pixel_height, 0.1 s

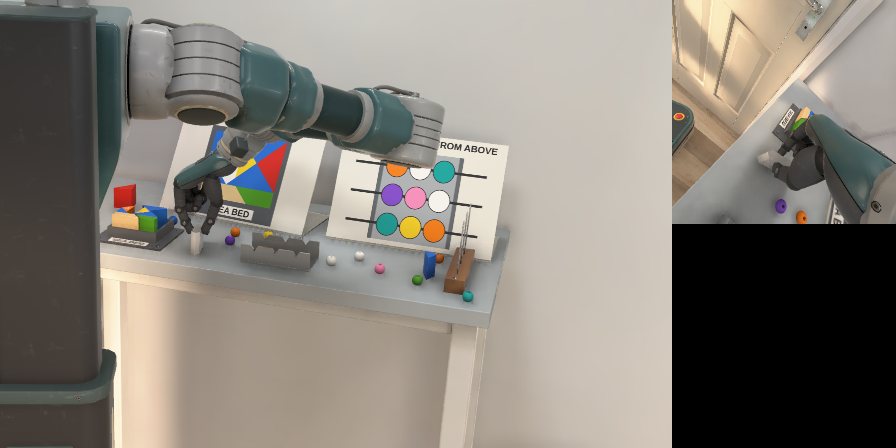R -206 562 1547, 0 100 0, -100 0 10, 4, tips 15 31 124, 16 56 125, 6 44 71, -10 40 63, -21 40 56. Base. Camera 606, 2 33 94, 100 -6 0

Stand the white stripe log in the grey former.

R195214065500500500496t501512497i502489496m500500498r500500498l500500498
